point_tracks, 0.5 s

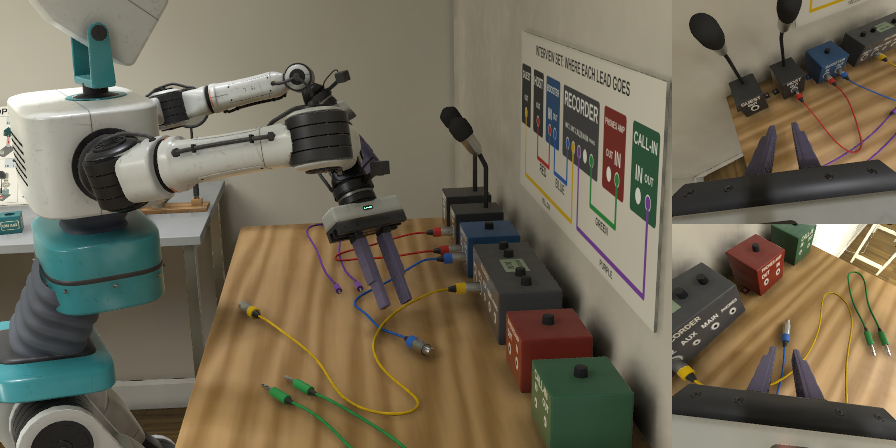R 93 120 1507, 33 90 -27, -87 18 -47, 30. L 85 -122 2042, 64 77 -1, -33 27 -91, 29. Base. Camera 598, -4 -96 -27
0: (367.5, 229.7, 1.539)
1: (405.5, 293.8, 1.519)
2: (379.7, 300.4, 1.495)
10: (338.8, 125.3, 2.043)
11: (370.6, 169.8, 2.020)
12: (377.1, 165.1, 2.064)
base: (0.000, 0.000, 0.000)

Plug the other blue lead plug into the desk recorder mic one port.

0: (379.9, 249.1, 1.514)
1: (418.7, 314.6, 1.493)
2: (392.7, 321.6, 1.470)
10: (338.8, 125.3, 2.042)
11: (370.6, 169.7, 2.019)
12: (377.1, 165.0, 2.063)
